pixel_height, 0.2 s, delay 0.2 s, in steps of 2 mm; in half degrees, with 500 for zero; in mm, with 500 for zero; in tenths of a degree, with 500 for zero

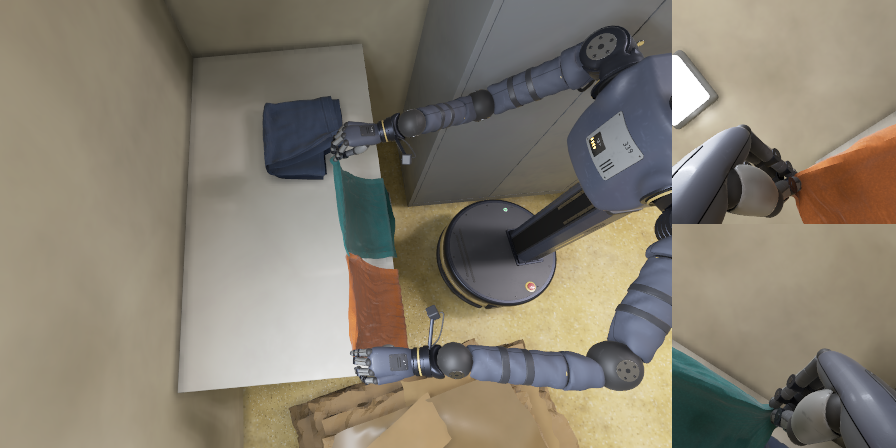R -15 945 536, -60 80 -11, -79 -60 -8, 0, tips 14 39 124, 22 50 126, 3 48 125, -13 47 122, -28 49 109. L 33 947 1, -59 81 0, 81 59 7, 0, tips 23 -44 123, 23 -56 127, 6 -42 121, -12 -47 122, -28 -49 109. Base. Camera 2025, -2 94 33, 100 2 0

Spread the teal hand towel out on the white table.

R327163519500501502501t507542475i496474487m502488493r500501500l500501500 L345357518500499504500t499464477i496532484m499503498r500500500l500499500 B500500500
